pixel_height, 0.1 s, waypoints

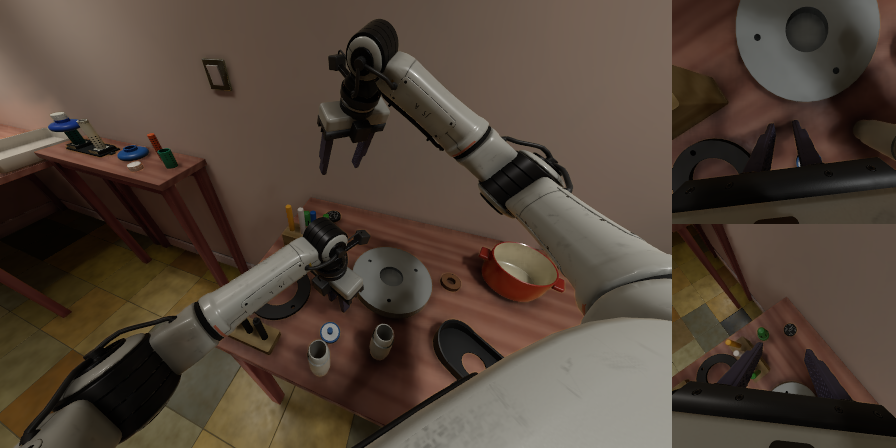R 10 270 516, -17 90 39, 92 0 39, 77. L 8 538 295, 10 99 10, 72 0 -70, 32. Base. Head -25 42. Camera 551, 0 67 74, 100 0 0

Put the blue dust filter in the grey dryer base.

R339164281499500500500 L338297028500501500500 B500500500
